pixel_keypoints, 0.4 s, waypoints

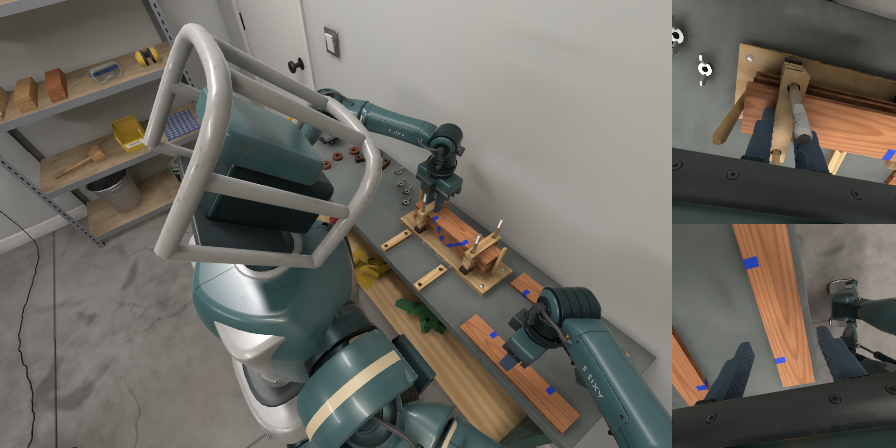R 366 256 620, 11 63 77, -84 48 -27, 68. L 269 -53 857, 11 64 76, 54 61 -59, 21. Base. Camera 750, -11 -64 -76

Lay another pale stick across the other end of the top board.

R699664542691678535662715535 L603416491603475488590459496
